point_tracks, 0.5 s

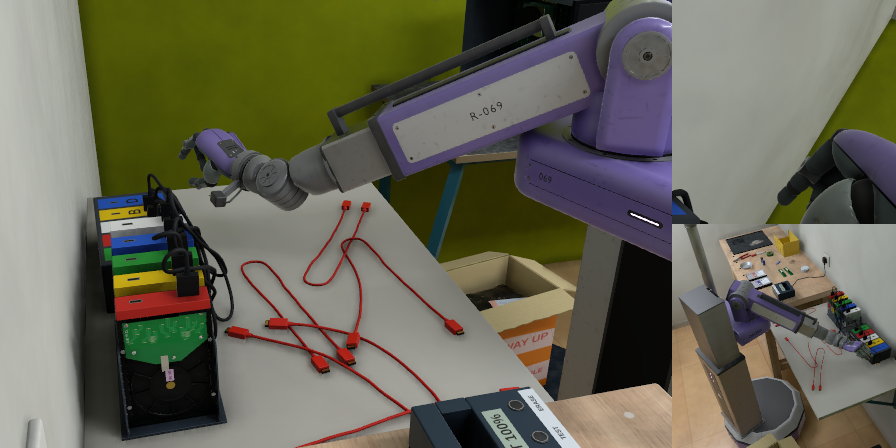R -254 -98 1344, -59 31 74, -38 -92 7, 16, tips 15 23 122, 15 72 122, 7 36 86, -9 31 78, -19 32 71. Base. Camera 604, 2 -90 -43
0: (222.0, 139.7, 1.255)
1: (192.2, 175.9, 1.343)
2: (184.5, 156.9, 1.346)
3: (0.015, 0.023, 0.122)
4: (0.015, 0.072, 0.122)
5: (0.007, 0.036, 0.086)
6: (-0.009, 0.031, 0.078)
7: (-0.019, 0.032, 0.071)
base: (0.000, 0.000, 0.000)

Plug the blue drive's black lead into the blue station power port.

0: (185.2, 122.1, 1.226)
1: (193.9, 161.6, 1.335)
2: (181.5, 145.0, 1.342)
3: (0.015, 0.022, 0.122)
4: (0.015, 0.073, 0.122)
6: (-0.009, 0.031, 0.077)
7: (-0.018, 0.032, 0.071)
